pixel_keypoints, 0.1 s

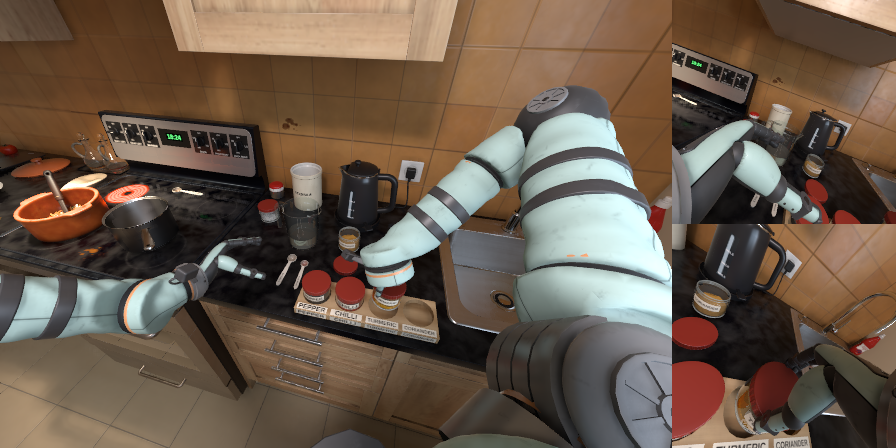R 125 141 574, -9 73 67, 69 -45 57, 68, tips 13 1 105, 17 82 106, 3 81 105. L -163 69 505, 86 12 50, 31 65 -69, 81, tips 13 11 103, 18 -87 105, 3 -90 105. Base. Camera 577, 2 -78 -62

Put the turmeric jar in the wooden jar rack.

R560546521539607529557580511t502543492i498474501m502480498 L357543501t500500500i500498500m500499500 B500500500
